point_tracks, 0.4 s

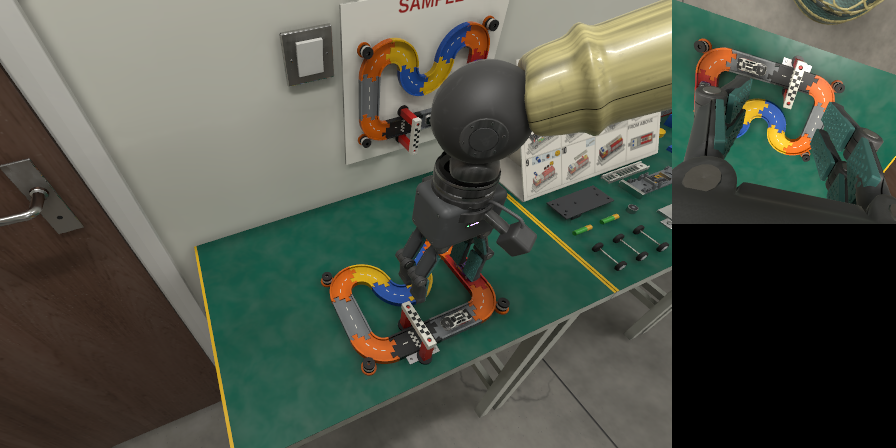R 138 63 484, 5 69 72, -92 31 -23, 70. Base. Camera 583, -5 -69 -72
0: (456.3, 204.6, 0.397)
1: (467.2, 258.9, 0.494)
2: (409.2, 281.8, 0.473)
base: (0.000, 0.000, 0.000)

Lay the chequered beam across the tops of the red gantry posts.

0: (506.3, 176.2, 0.399)
1: (520.7, 231.5, 0.500)
2: (438.6, 263.6, 0.470)
